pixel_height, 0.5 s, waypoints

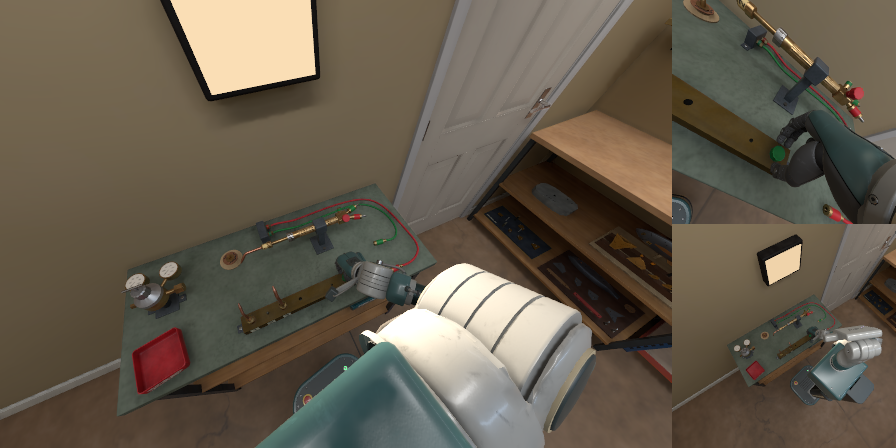R 30 693 278, 0 100 -1, -42 1 91, 31, tips 15 24 125, 24 69 125, 6 69 125, -10 40 66, -21 39 60. Base. Head -35 55. Camera 751, 0 82 57, 100 0 0

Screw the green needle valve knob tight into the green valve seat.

R345276046500500500473t500510500i500493500m500492500r500500500l500500500 B500500500
